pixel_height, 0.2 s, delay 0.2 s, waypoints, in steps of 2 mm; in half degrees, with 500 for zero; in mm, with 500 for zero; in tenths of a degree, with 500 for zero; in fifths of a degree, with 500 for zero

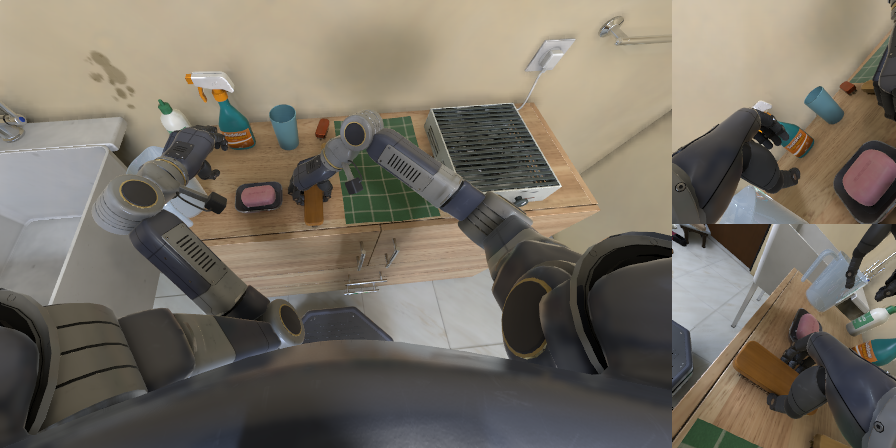R -61 565 345, 0 100 0, -99 0 -12, 43, tips 16 16 124, 20 74 125, 4 73 125, -13 72 122, -28 70 109. L -261 442 373, -5 88 48, -23 46 -86, 43, tips 15 -18 124, 21 -76 125, 4 -76 125, -12 -77 122, -27 -79 109. Base. Head -5 64. Camera 1395, 0 90 44, 100 0 0

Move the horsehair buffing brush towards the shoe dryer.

R319183438500521500486t501522496i500487497m500494499r500496499l500500500 L217158476500500500501t500500500i500500500m500500500r500500500l500500500 B500501500 E498500
